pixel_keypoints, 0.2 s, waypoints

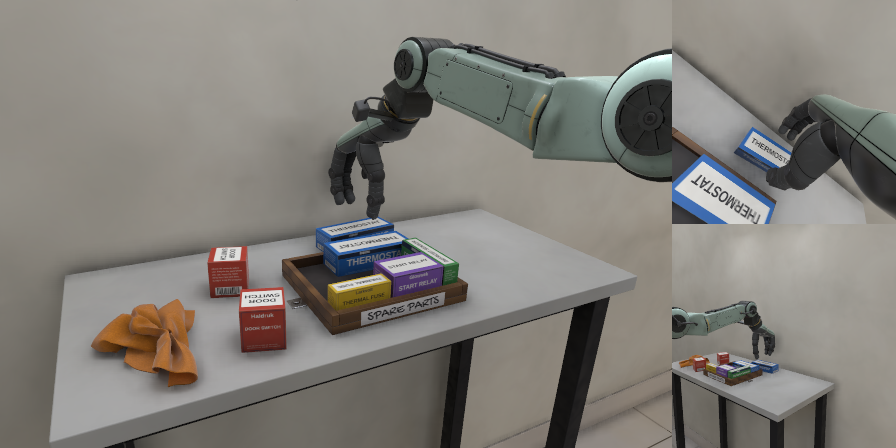R 38 -39 836, -2 93 36, -51 -32 80, 64, tips 19 15 149, 31 98 150, 9 98 150, -13 48 79. Camera 339, 1 -94 -35

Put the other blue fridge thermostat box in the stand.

R522366514532478515506458514t500500500i500500500m500500500r500500500
